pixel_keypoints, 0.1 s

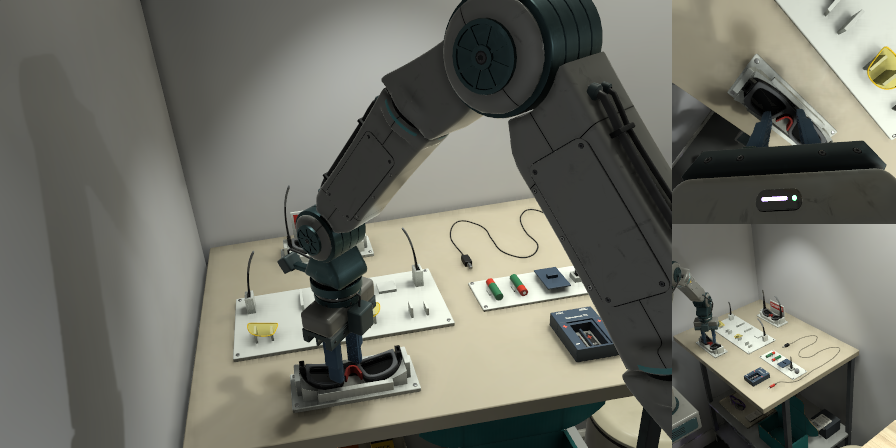R 14 200 867, 9 87 48, 57 -44 70, 35. Camera 621, -11 -88 -46

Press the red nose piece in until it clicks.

R502602498499723498520688498
